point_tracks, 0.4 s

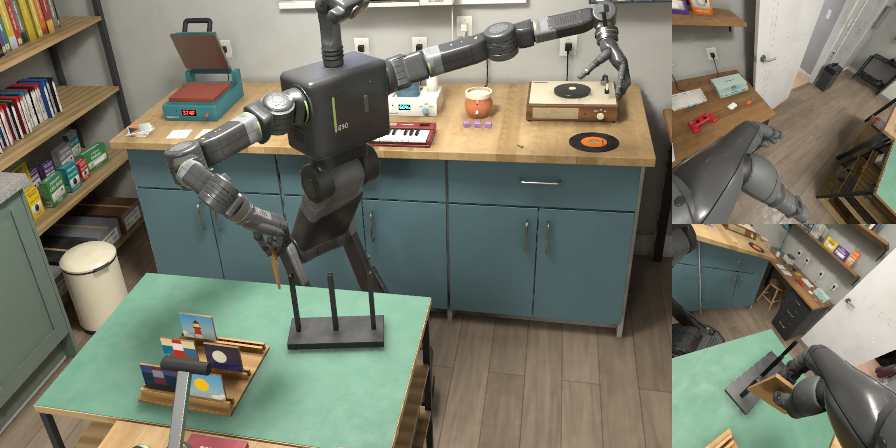R -152 64 1741, 6 81 58, 97 -19 17, 2, tips 15 37 124, 24 54 126, 6 54 125, -10 43 56, -22 42 51. L 760 -404 2074, -55 84 1, -74 -49 46, 96, tips 15 12 123, 21 -106 124, 4 -106 125, -13 -107 122, -28 -104 102. Base. Camera 1215, -9 -86 -50
0: (266.6, 208.4, 1.671)
1: (267.7, 250.2, 1.739)
2: (276.7, 248.5, 1.743)
3: (0.015, 0.037, 0.124)
4: (0.024, 0.054, 0.126)
5: (0.006, 0.054, 0.125)
6: (-0.010, 0.043, 0.056)
7: (-0.022, 0.042, 0.051)
10: (622.0, 47.5, 2.073)
11: (581.0, 74.7, 2.101)
12: (617.7, 90.7, 2.047)
13: (0.015, 0.012, 0.123)
14: (0.021, -0.106, 0.124)
15: (0.004, -0.106, 0.125)
16: (-0.013, -0.107, 0.122)
17: (-0.028, -0.104, 0.102)
base: (0.000, 0.000, 0.000)

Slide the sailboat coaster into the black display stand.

0: (282.2, 206.1, 1.673)
1: (282.5, 248.6, 1.738)
2: (289.7, 245.6, 1.747)
3: (0.016, 0.046, 0.121)
4: (0.022, 0.049, 0.124)
5: (0.006, 0.050, 0.122)
6: (-0.010, 0.043, 0.055)
10: (622.1, 47.6, 2.073)
11: (581.1, 74.8, 2.101)
12: (617.8, 90.7, 2.047)
